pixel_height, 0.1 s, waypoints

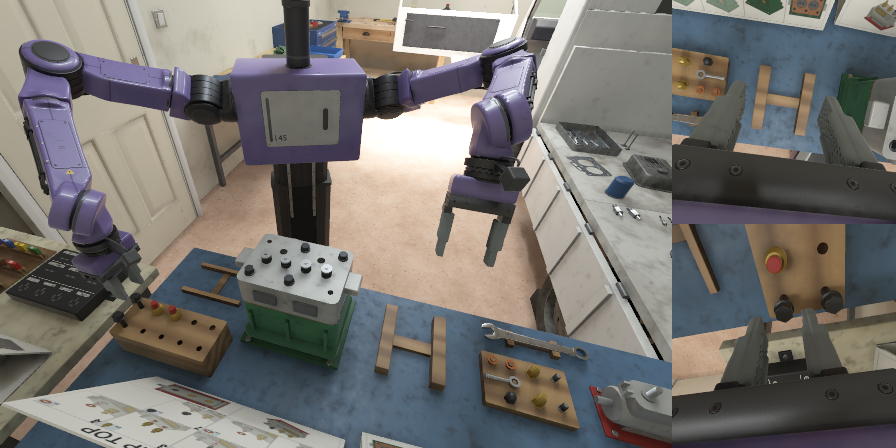R -429 549 419, 0 100 0, -28 0 -96, 34. L 227 362 359, -12 89 -44, -96 0 27, 68. Base. Camera 701, 2 65 76, 100 -3 0

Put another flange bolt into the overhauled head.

R130289137500501500500 L464251340500500499500 B500500500
